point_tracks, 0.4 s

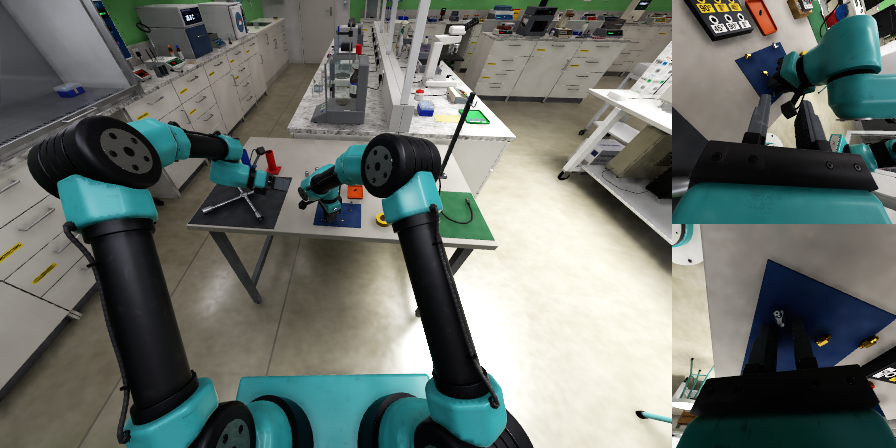R -24 -28 902, 2 67 74, -45 -66 60, 22. L -186 -136 795, 87 15 48, 46 12 -88, 32. Camera 1500, 0 -68 -74
0: (327.5, 193.2, 0.813)
1: (331.3, 219.5, 0.889)
2: (326.7, 212.7, 0.915)
10: (247.0, 176.3, 0.738)
11: (284.6, 184.5, 0.772)
12: (280.8, 185.0, 0.818)

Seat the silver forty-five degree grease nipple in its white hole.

0: (327.6, 193.2, 0.813)
1: (330.1, 217.7, 0.896)
2: (327.9, 214.4, 0.908)
10: (247.0, 176.3, 0.738)
11: (284.6, 184.5, 0.772)
12: (280.8, 184.9, 0.818)
